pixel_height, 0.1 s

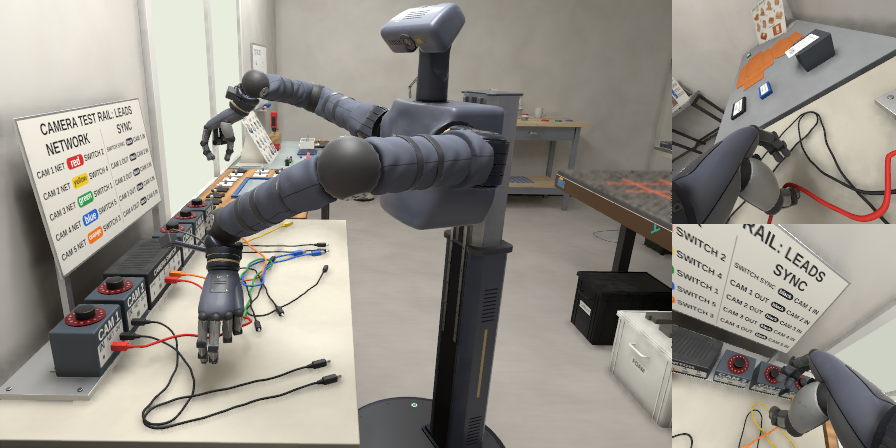R -320 246 1347, -2 100 -7, -96 0 28, 34, tips 15 23 124, 24 71 125, 6 71 125, -10 40 66, -21 39 60. L -217 485 767, -7 100 -1, -14 0 99, 42, tips 15 -18 124, 24 -75 125, 6 -76 125, -10 -40 66, -21 -39 59. Base. Camera 544, 0 31 95, 100 -1 0

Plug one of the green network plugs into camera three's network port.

R218155298500500500501t500500500i500501500m499500500r500500500l500500500 L210359035500500500499t500500500i500500500m500500500r500500500l500500499 B500500500
